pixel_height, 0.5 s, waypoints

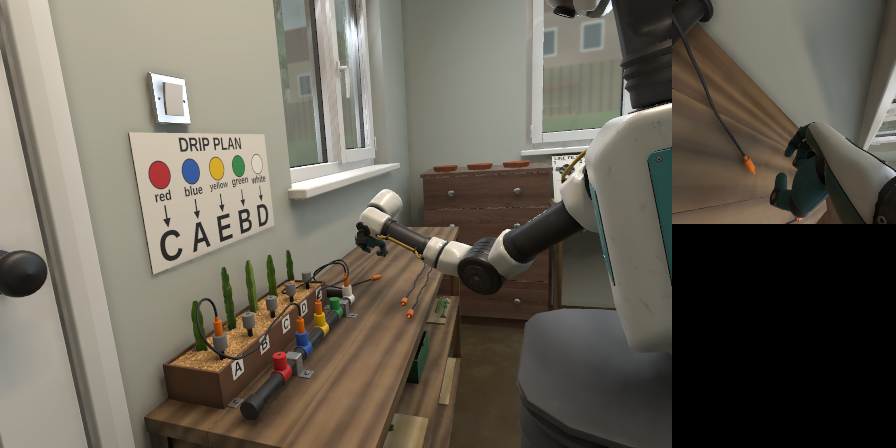R 94 321 1187, 30 86 40, -70 -9 71, 14, tips 17 27 106, 17 67 108, 7 44 74, -10 40 66, -21 39 59. Base. Camera 409, -1 18 98, 100 8 0

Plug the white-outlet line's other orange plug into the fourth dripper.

R375277007491523495501t500500500i500501500m500500500r500500500l500500500 B500500500
